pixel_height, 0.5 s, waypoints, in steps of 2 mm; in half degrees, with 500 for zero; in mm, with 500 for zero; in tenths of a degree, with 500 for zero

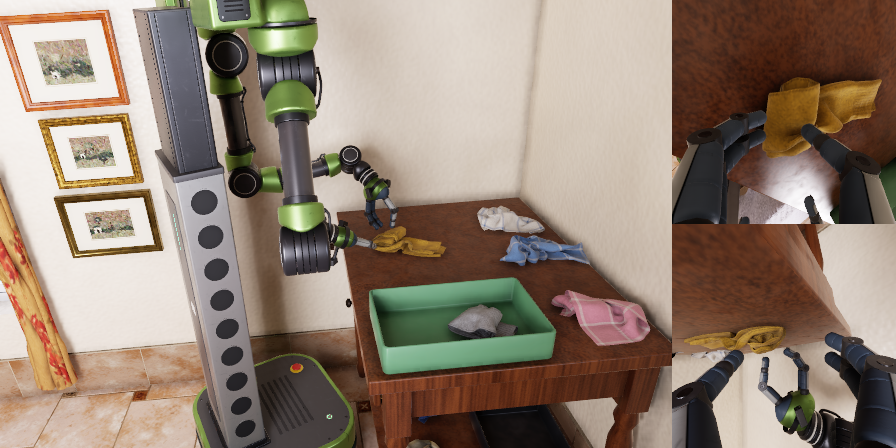R 24 718 1353, 41 56 72, -87 0 49, 89, tips 0 -54 145, 12 52 147, -12 53 146. L 120 720 1477, 22 96 -19, 73 -29 -62, 38, tips 0 28 146, 12 -27 147, -12 -27 147. Base. Camera 1542, -2 43 90, 100 5 0

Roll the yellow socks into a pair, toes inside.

R356241412500500500499t500500501i500500500m500500501 L382225405489500487503t500502500i500498500m500498500 B500500500
